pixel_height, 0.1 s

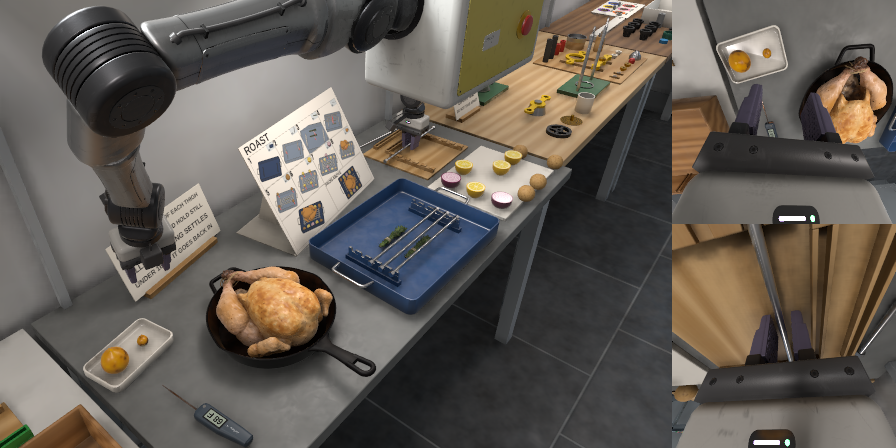R 243 850 1592, 0 100 0, -78 0 62, 20. L -344 646 747, -18 95 25, 82 1 58, 50. Base. Camera 875, 0 60 80, 100 0 0

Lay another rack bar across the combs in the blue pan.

R410142025500500500480 B500500500
